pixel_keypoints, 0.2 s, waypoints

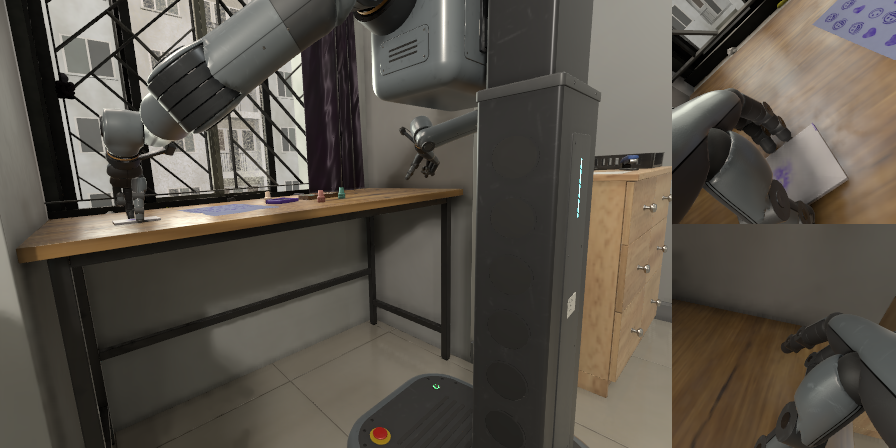R 327 -187 1256, -24 81 54, 84 -10 53, 71, tips 17 -13 122, 29 106 124, 6 43 75, -13 40 67. L -489 -22 786, 4 99 15, 61 9 -79, 65, tips 16 -7 124, 27 -89 125, 6 -87 124, -13 -40 66. Base. Camera 854, -5 -99 -16

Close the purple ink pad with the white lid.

R593386500574428503588428498t500500500i500500500m500500500r500500499 L296416501305490508301488491t500495500i500503500m500503500r500500497 B500500500
